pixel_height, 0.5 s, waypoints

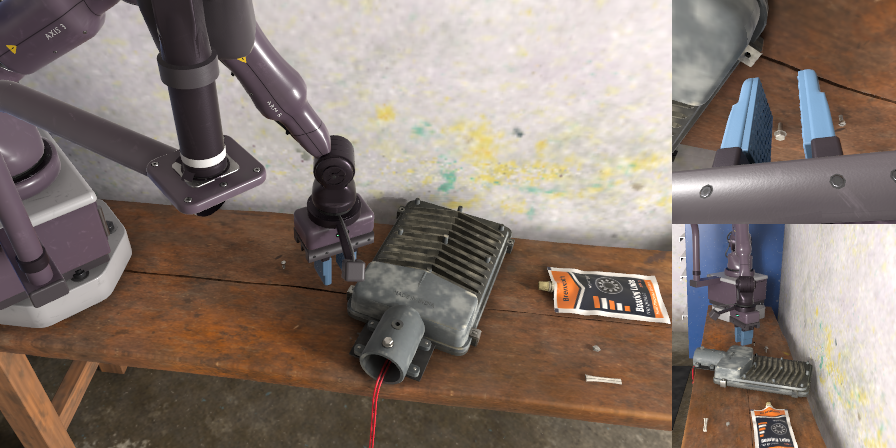R -1 636 614, 0 100 0, -91 0 -41, 22. Camera 695, 0 67 74, 100 0 0

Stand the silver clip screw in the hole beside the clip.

R336264062500524500500
